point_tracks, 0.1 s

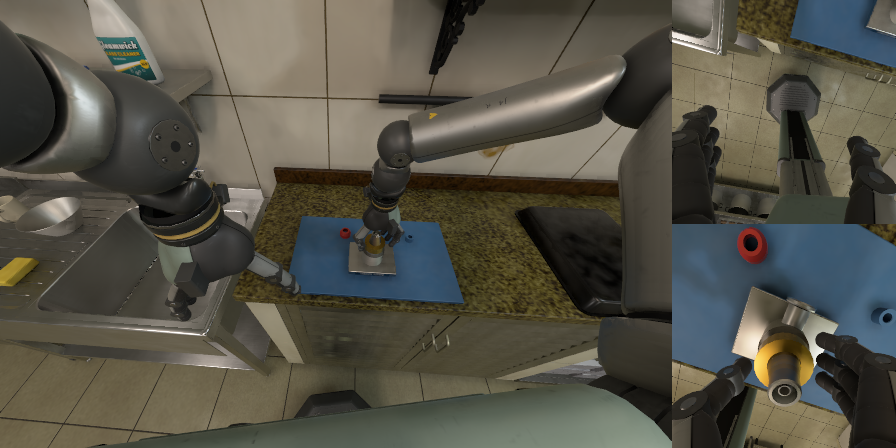R 110 49 629, 0 65 76, 92 -30 26, 66, tips 0 -42 145, 23 40 146, 0 41 147, -23 40 146. L -138 99 325, 0 67 74, 99 -8 7, 126, tips 0 76 145, 23 -74 147, 0 -74 147, -23 -74 147. Base. Camera 609, 0 -67 -74
0: (380.8, 211.0, 0.538)
1: (360.6, 245.4, 0.619)
2: (387.2, 235.5, 0.640)
3: (0.000, -0.042, 0.145)
4: (0.023, 0.040, 0.146)
5: (0.000, 0.041, 0.147)
6: (-0.023, 0.040, 0.146)
10: (204.0, 239.9, 0.236)
11: (290.5, 286.2, 0.330)
12: (187.3, 295.9, 0.320)
13: (0.000, 0.076, 0.145)
14: (0.023, -0.074, 0.147)
15: (0.000, -0.074, 0.147)
16: (-0.023, -0.074, 0.147)
base: (0.000, 0.000, 0.000)

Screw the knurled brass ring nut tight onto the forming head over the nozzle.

0: (380.7, 210.9, 0.538)
1: (360.9, 245.0, 0.619)
2: (386.8, 235.6, 0.640)
3: (0.000, -0.040, 0.145)
4: (0.023, 0.038, 0.146)
5: (0.000, 0.039, 0.147)
6: (-0.023, 0.038, 0.146)
10: (204.0, 239.8, 0.236)
11: (290.5, 286.1, 0.330)
12: (187.4, 295.9, 0.320)
